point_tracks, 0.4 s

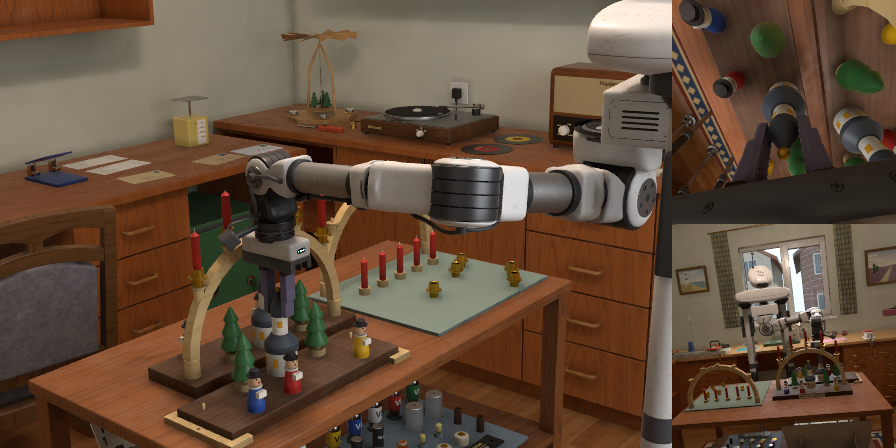R -93 135 1577, 3 96 28, -75 -16 64, 28. Base. Camera 706, -3 -96 -28
0: (274.1, 235.6, 1.544)
1: (288.7, 309.1, 1.561)
2: (267.4, 302.8, 1.592)
base: (0.000, 0.000, 0.000)

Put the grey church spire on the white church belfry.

0: (274.2, 236.9, 1.544)
1: (292.1, 311.3, 1.557)
2: (264.3, 303.0, 1.598)
